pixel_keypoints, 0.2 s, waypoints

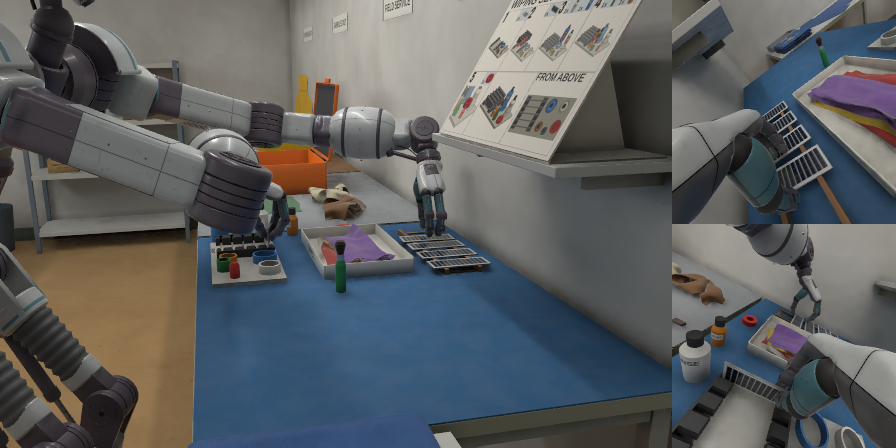R -168 17 1521, 5 92 38, 98 -12 15, 0, tips 22 47 153, 31 65 155, 6 66 154. L 239 4 1608, 3 97 23, -13 -22 97, 63, tips 21 -16 153, 30 -100 154, 6 -100 154. Base. Camera 455, -2 -97 -25

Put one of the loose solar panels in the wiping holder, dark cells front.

R427441501427511501435509501t503517494i499489496m500495498 Lt500499500i500500500m500500500 B500500500
